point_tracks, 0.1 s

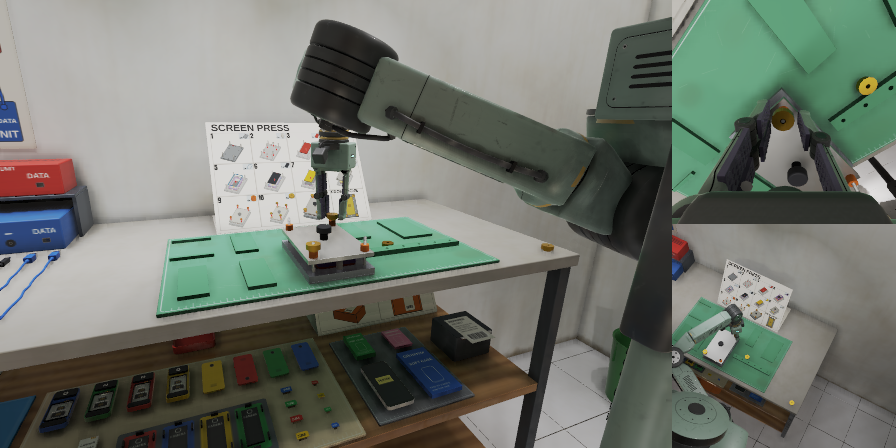R -7 -30 809, -2 96 28, 93 12 -35, 31. Base. Camera 284, 1 -96 -28
0: (332.6, 154.2, 0.775)
1: (321.1, 208.2, 0.818)
2: (342.8, 210.7, 0.800)
base: (0.000, 0.000, 0.000)

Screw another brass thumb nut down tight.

0: (332.6, 154.0, 0.775)
1: (325.0, 208.4, 0.815)
2: (338.6, 210.0, 0.803)
